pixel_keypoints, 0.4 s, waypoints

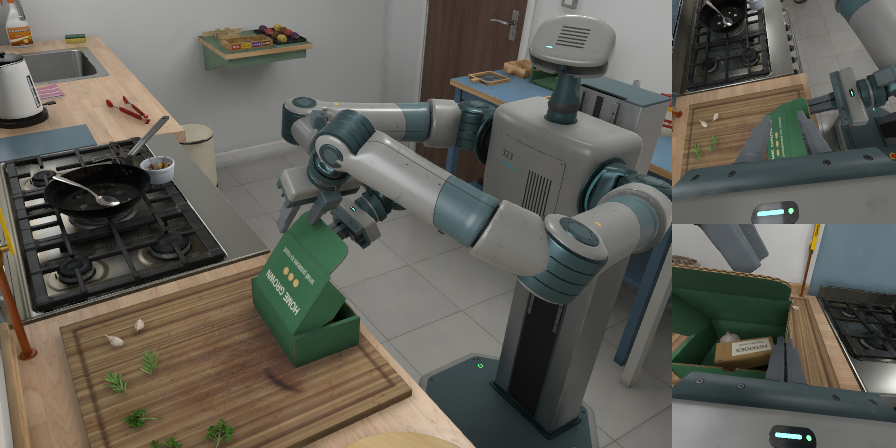R -80 71 1162, -82 56 -16, -46 -45 77, 2. L -69 -5 1053, -32 44 84, 87 -21 44, 49. Base. Camera 1686, 1 -85 -52

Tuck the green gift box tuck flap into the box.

R508502499460555502457549498 L487478528486515526450528525 B500500500
